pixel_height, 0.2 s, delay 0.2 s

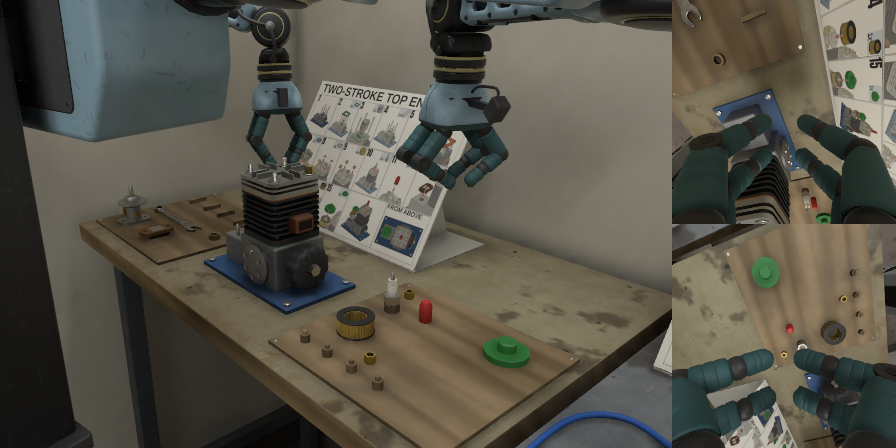R 144 217 722, 0 100 1, -93 0 -38, 14, tips 19 -15 109, 19 15 109, -19 15 109, -19 -15 109. L -99 254 1039, 4 99 -10, 93 0 36, 22, tips 19 19 130, 19 -19 131, -19 -19 131, -19 19 131. Base. Camera 412, 0 34 94, 100 0 0

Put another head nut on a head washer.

R450188195500500500501t500500500i500500500m500500500r500500500 L274166134503419503501t500500500i500500500m500500500r500500500 B500500500
